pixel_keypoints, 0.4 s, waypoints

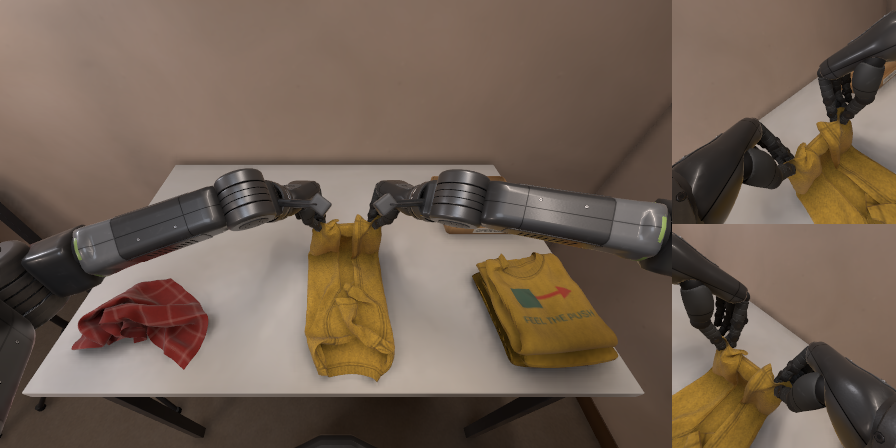R 83 -6 601, -25 57 78, -26 -82 52, 0, tips 15 40 124, 22 52 126, 2 49 125, -13 47 122, -28 49 109. L -37 -5 600, 25 58 78, -25 82 -52, 0, tips 16 -36 125, 21 -51 126, 6 -52 126, -13 -47 122, -28 -49 109. Base. Head 0 42. Camera 1348, 0 -69 -72

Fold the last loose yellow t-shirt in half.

R566481447542537461539524461t506539476i497475487m503490494r500501499l500500500 L458482449480536465482527459t505456475i497525487m499513493r500500500l500500500 B500500500 E499500
